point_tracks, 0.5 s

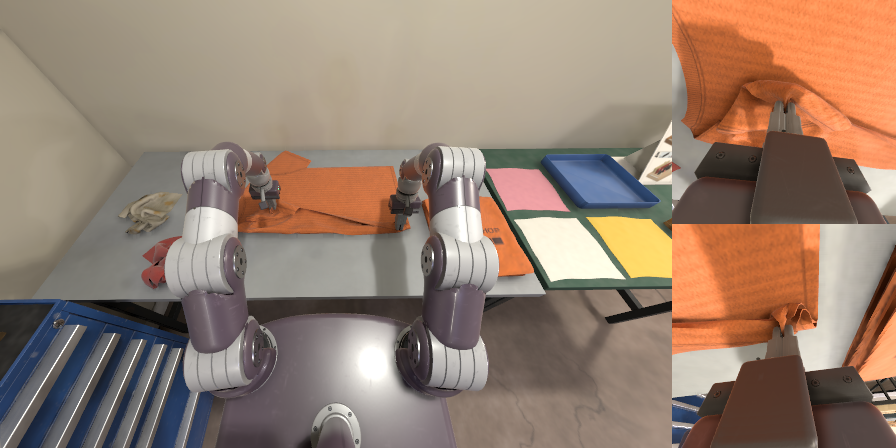R 232 5 824, 1 75 66, 100 -2 1, 4. L -246 -73 864, 0 47 88, 100 -2 1, 4. Base. Head 0 54. Camera 1505, 0 -58 -81
0: (404.6, 197.4, 0.744)
1: (395.0, 224.3, 0.824)
2: (401.4, 224.2, 0.824)
10: (262.4, 184.9, 0.758)
11: (274.5, 204.1, 0.864)
12: (268.2, 204.2, 0.864)
base: (0.000, 0.000, 0.000)
head: (-0.002, 0.949)

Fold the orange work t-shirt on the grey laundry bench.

0: (403.6, 193.8, 0.758)
1: (394.1, 218.6, 0.845)
2: (399.5, 218.5, 0.846)
10: (264.9, 178.4, 0.787)
11: (275.9, 195.9, 0.897)
12: (270.8, 195.9, 0.897)
